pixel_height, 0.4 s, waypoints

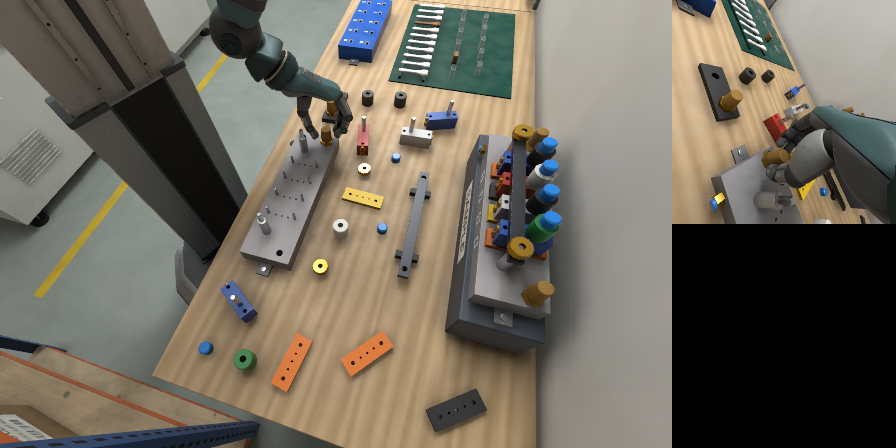R -44 465 493, 5 98 -17, 99 -2 17, 29, tips 15 25 124, 21 69 125, 4 69 125. Base. Camera 524, -4 86 50, 100 5 0

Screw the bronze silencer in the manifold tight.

R324129060493490500499t500500501i500500500m500500500 B500500500
